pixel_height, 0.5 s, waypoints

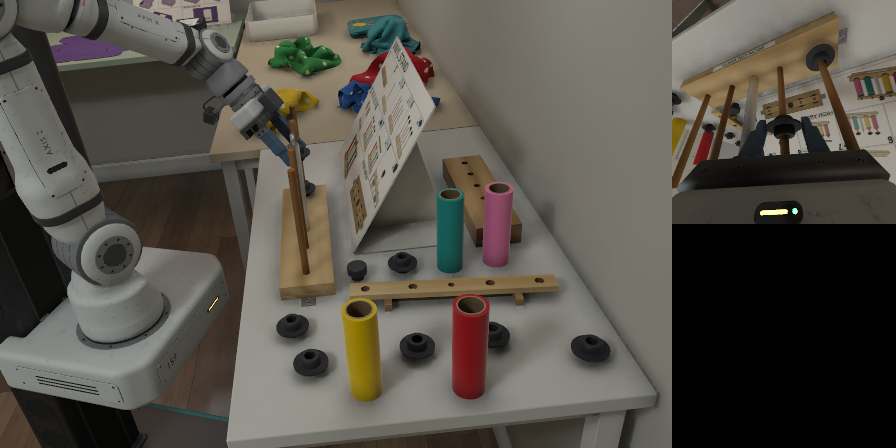R -122 465 1016, 58 81 -14, 24 -1 97, 49. Camera 623, -5 53 85, 100 9 0

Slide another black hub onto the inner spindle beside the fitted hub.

R299199055500499500494
